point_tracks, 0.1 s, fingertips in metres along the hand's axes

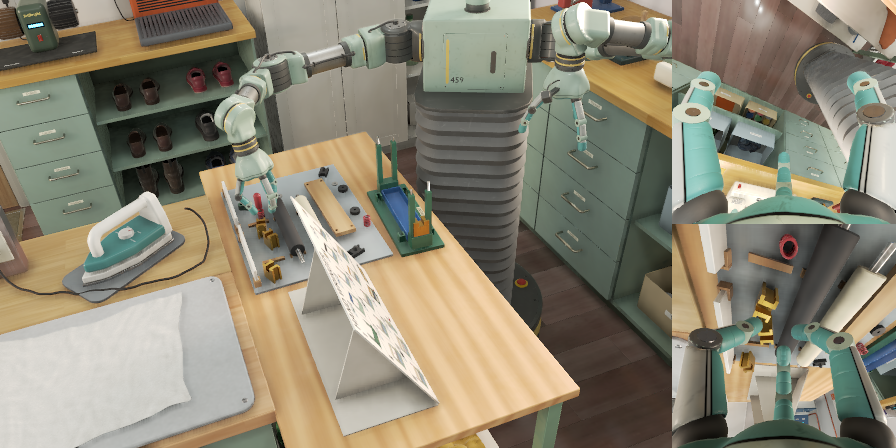R -170 -46 1577, 28 86 44, 96 -26 -9, 33, tips 0 -36 147, 16 9 146, -17 9 146. L 510 -217 1435, 9 80 59, -97 -7 23, 142, tips 0 82 147, 71 -41 147, -71 -41 147. Base. Camera 1875, -9 -80 -59
0: (250.7, 161.5, 1.525)
1: (256.7, 207.5, 1.580)
2: (276.9, 201.8, 1.575)
3 thumb: (0.000, -0.036, 0.147)
4 index: (0.016, 0.009, 0.146)
5 middle: (-0.017, 0.009, 0.146)
10: (566.2, 78.4, 1.364)
11: (522.3, 126.7, 1.454)
12: (597.4, 128.8, 1.416)
13 thumb: (0.000, 0.082, 0.147)
14 index: (0.071, -0.041, 0.147)
15 middle: (-0.071, -0.041, 0.147)
base: (0.000, 0.000, 0.000)

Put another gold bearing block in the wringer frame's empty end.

0: (247.0, 162.7, 1.533)
1: (251.9, 208.8, 1.585)
2: (272.1, 203.3, 1.583)
3 thumb: (0.000, -0.037, 0.147)
10: (566.5, 78.4, 1.364)
11: (522.5, 126.7, 1.454)
12: (597.6, 129.0, 1.416)
